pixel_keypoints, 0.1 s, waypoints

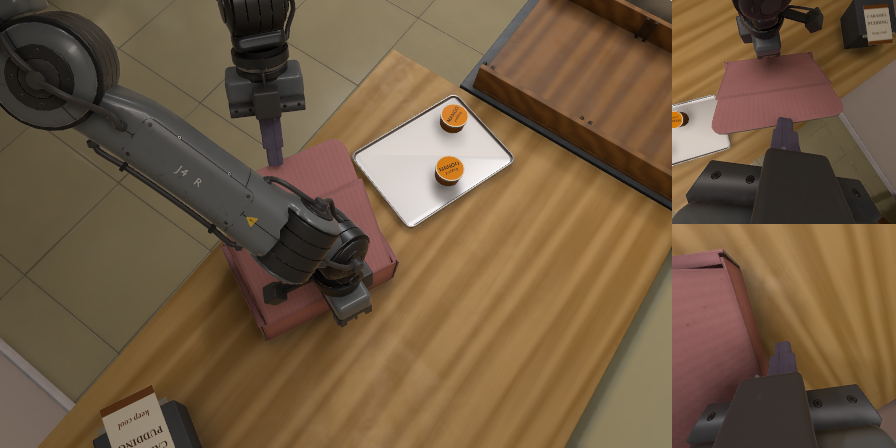R 10 137 876, 7 55 84, 48 72 -51, 0. L -85 -97 798, 5 77 64, -99 13 -8, 0. Base. Camera 1721, 2 -41 -91

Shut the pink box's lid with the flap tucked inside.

R498574503501625501507640500 L426272500 B500500499
